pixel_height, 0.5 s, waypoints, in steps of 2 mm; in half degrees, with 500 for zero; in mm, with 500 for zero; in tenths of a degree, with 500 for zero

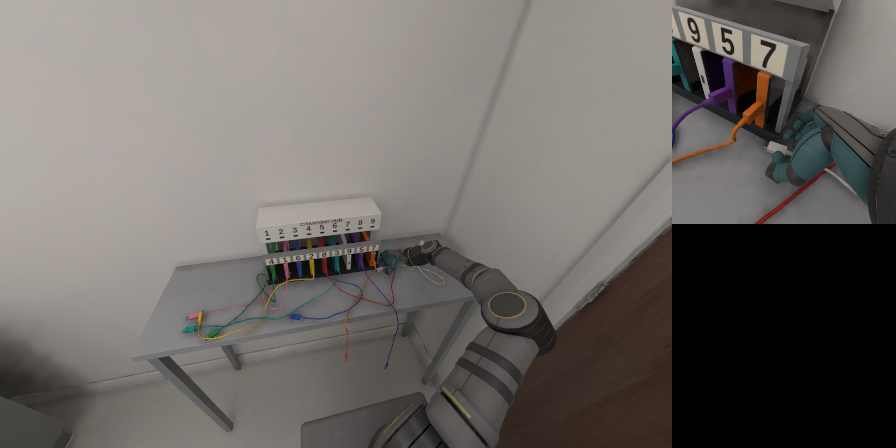R 171 635 586, -52 85 -13, -25 0 97, 11, tips 14 23 90, 14 56 91, 6 36 62. Base. Camera 1504, 0 59 81, 100 0 0

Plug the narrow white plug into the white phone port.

R380270428500500500498t500502500i500498500m500500500 B500500500
